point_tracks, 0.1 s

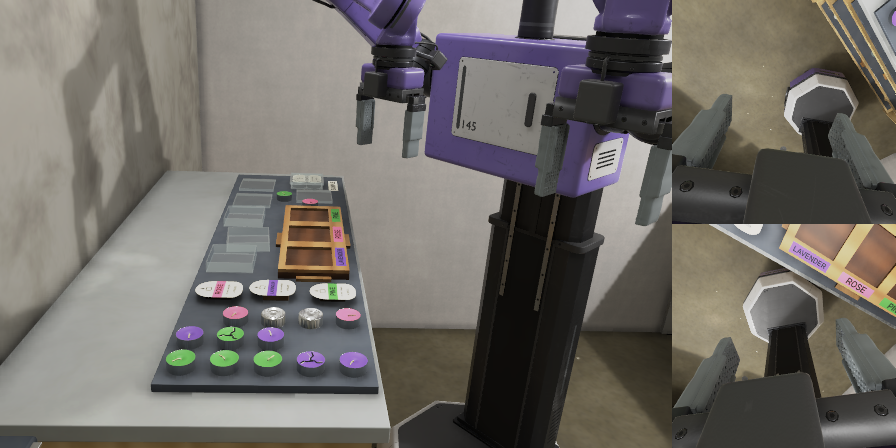R 83 -133 945, -4 93 36, -65 -30 70, 94. L 258 -28 575, -4 93 36, -66 -30 70, 94. Base. Camera 454, 4 -93 -36
0: (391.5, 66.7, 0.902)
1: (411.7, 149.3, 0.905)
2: (361.9, 135.5, 0.985)
10: (620.3, 71.6, 0.532)
11: (542.1, 181.1, 0.615)
12: (653.1, 211.3, 0.536)
base: (0.000, 0.000, 0.000)

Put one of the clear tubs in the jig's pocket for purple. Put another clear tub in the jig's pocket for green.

0: (391.0, 66.8, 0.903)
1: (411.2, 149.4, 0.906)
2: (361.5, 135.6, 0.985)
10: (619.2, 72.2, 0.533)
11: (541.3, 181.6, 0.615)
12: (652.1, 211.7, 0.536)
base: (0.000, 0.000, -0.120)
